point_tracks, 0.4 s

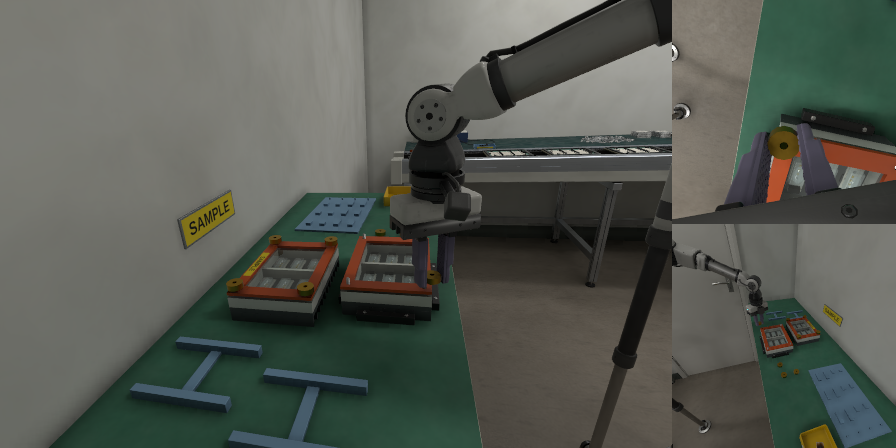R 138 74 509, 6 93 36, -97 14 -21, 24. Base. Camera 346, -6 -93 -36
0: (434.4, 194.1, 0.465)
1: (444.7, 271.6, 0.513)
2: (416.7, 276.8, 0.504)
base: (0.000, 0.000, 0.000)

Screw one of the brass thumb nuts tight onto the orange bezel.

0: (426.4, 194.7, 0.488)
1: (429.9, 270.6, 0.532)
2: (417.6, 272.8, 0.528)
